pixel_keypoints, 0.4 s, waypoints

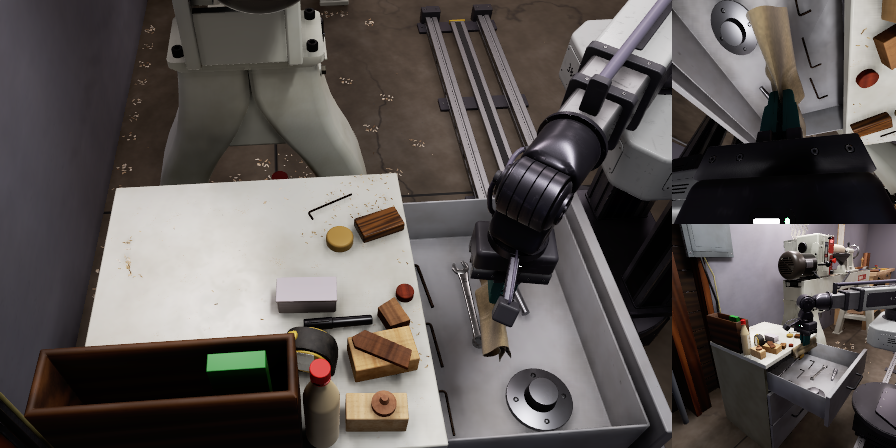R 216 84 829, 0 64 77, -100 -8 6, 3. Base. Camera 1383, 0 -63 -77

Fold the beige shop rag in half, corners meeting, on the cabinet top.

R674545549661622544647621544 B500499500
